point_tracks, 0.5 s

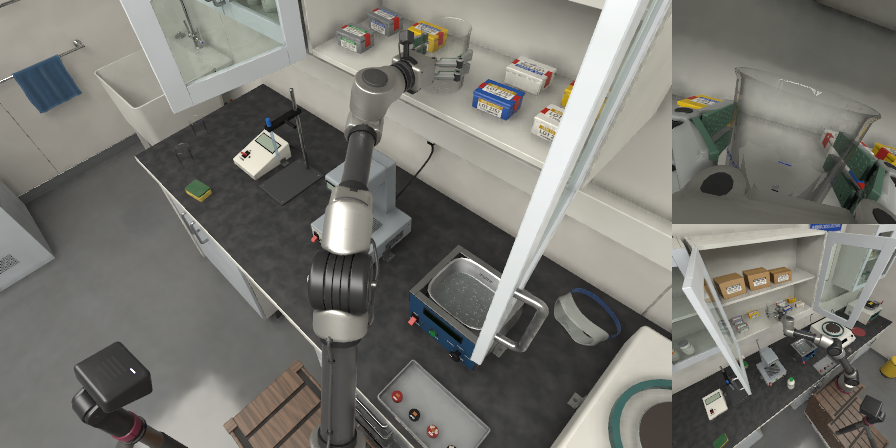R 254 -394 971, 74 -52 43, 67 53 -51, 112. Camera 1219, -10 -63 -77
0: (411.1, 69.8, 0.920)
1: (423.4, 41.6, 1.005)
2: (469.9, 60.5, 0.938)

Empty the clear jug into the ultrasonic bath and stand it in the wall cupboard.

0: (408.3, 70.6, 0.914)
1: (420.8, 42.3, 1.000)
2: (467.5, 61.2, 0.932)
